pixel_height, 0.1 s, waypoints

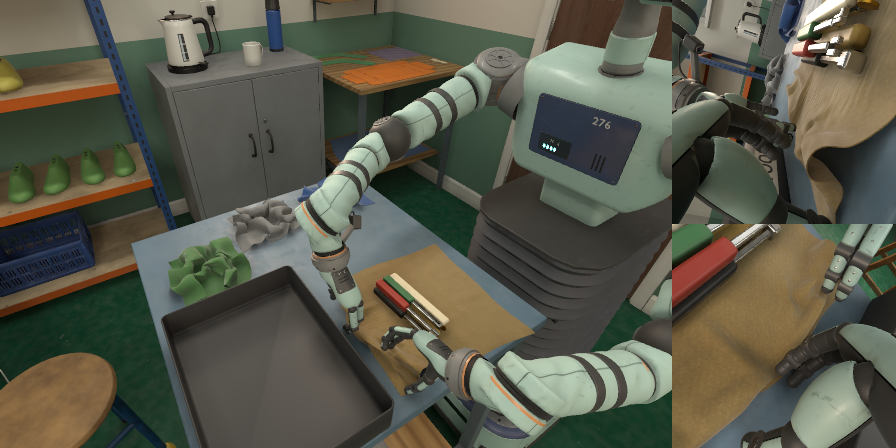R 7 554 465, -15 95 26, 50 30 -81, 51, tips 13 8 104, 18 71 105, 3 71 105. L 99 551 345, -53 84 11, 35 34 -87, 60, tips 13 -3 105, 18 -75 105, 3 -75 105. Base. Camera 576, -1 60 80, 100 1 0

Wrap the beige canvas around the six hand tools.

R347294052501501501501t500500500i500500501m500500500 L398366023501500499499t500500499i500500500m500500500 B500500500
